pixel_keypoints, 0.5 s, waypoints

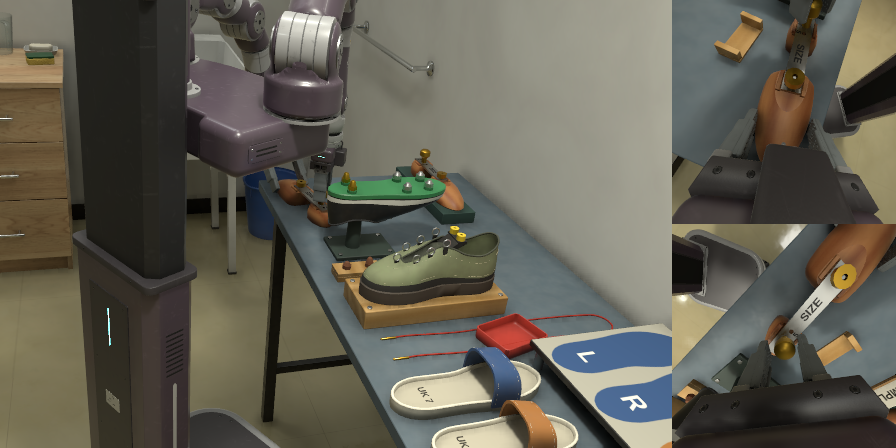R -33 -74 1691, -10 89 45, 21 -42 88, 38. L -118 -101 1838, 32 93 -20, -83 17 -53, 73. Base. Camera 1563, 10 -89 -44

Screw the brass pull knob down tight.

R490380500495457507476446493 L439377500437443500468436500 B500500500
